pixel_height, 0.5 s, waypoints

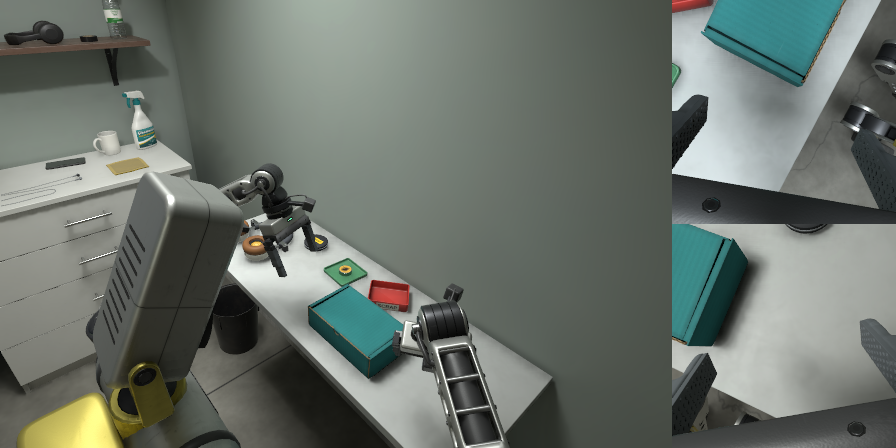R 186 598 523, 13 87 48, 97 0 -26, 110. L -86 568 792, 31 93 -17, -57 4 -82, 110. Base. Camera 749, 1 51 86, 100 -1 0

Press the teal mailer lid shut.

done
